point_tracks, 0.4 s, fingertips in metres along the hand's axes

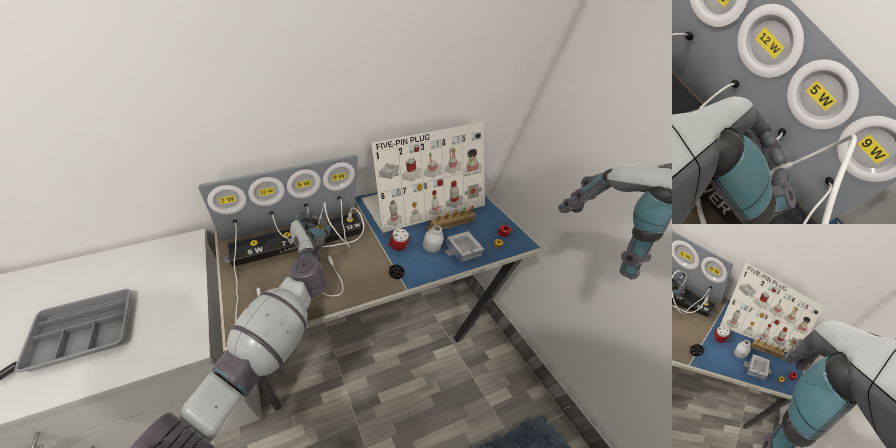R 442 15 495, 0 69 72, -9 -72 69, 119, tips 21 -14 152, 30 130 154, 6 130 155. L -48 -17 971, 53 -42 74, 84 39 -38, 0, tips 24 -45 133, 27 -70 135, 9 -56 79. Base. Head -5 46. Camera 748, 0 -70 -72
0: (653.3, 174.2, 0.409)
1: (629.8, 265.9, 0.447)
2: (571.2, 204.4, 0.543)
3 thumb: (0.021, -0.014, 0.152)
4 index: (0.030, 0.130, 0.154)
5 middle: (0.006, 0.130, 0.155)
10: (297.8, 234.1, 0.882)
11: (322.9, 219.0, 0.967)
12: (317.9, 216.7, 0.974)
13 thumb: (0.024, -0.045, 0.133)
14 index: (0.027, -0.070, 0.135)
15 middle: (0.009, -0.056, 0.079)
base: (0.000, 0.000, 0.000)
head: (-0.087, 0.802)

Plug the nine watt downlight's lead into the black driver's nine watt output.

0: (653.1, 174.1, 0.409)
1: (629.7, 265.8, 0.447)
2: (571.1, 204.3, 0.543)
10: (298.2, 234.2, 0.886)
11: (323.1, 219.2, 0.971)
12: (318.2, 216.9, 0.978)
13 thumb: (0.025, -0.051, 0.130)
14 index: (0.028, -0.063, 0.132)
head: (-0.090, 0.802)
